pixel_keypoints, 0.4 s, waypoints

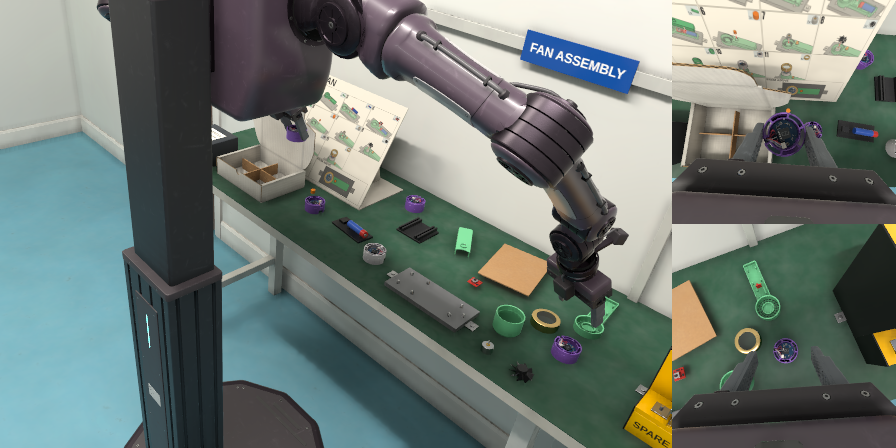R 468 159 1137, 31 66 68, 47 51 -72, 72. L -103 -243 1546, 25 61 75, 67 45 -59, 53. Base. Camera 829, 9 -84 -53

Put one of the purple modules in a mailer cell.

R734601532719632529755675531 L414328584436381583422369577
